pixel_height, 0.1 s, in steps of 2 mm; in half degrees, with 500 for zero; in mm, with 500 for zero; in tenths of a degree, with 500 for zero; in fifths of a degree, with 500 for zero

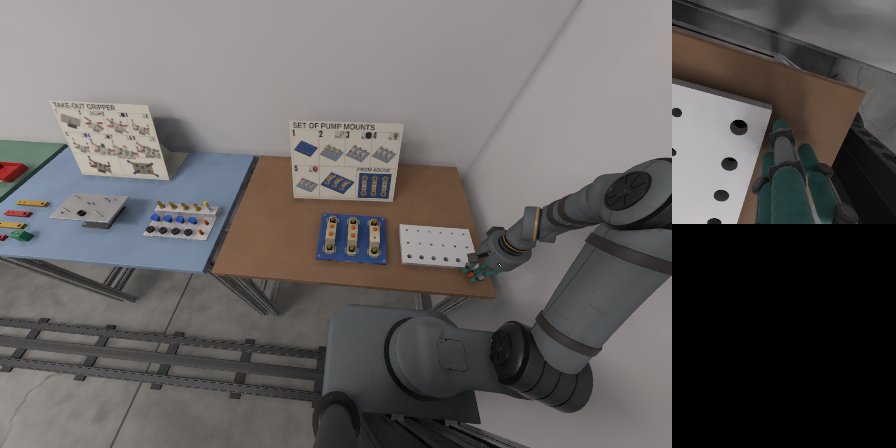R 456 712 281, 0 100 0, 82 0 -58, 27. Base. Head 5 56. Camera 1586, 0 83 56, 100 0 0

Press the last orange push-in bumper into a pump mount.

R472273437500500500500 B500500500
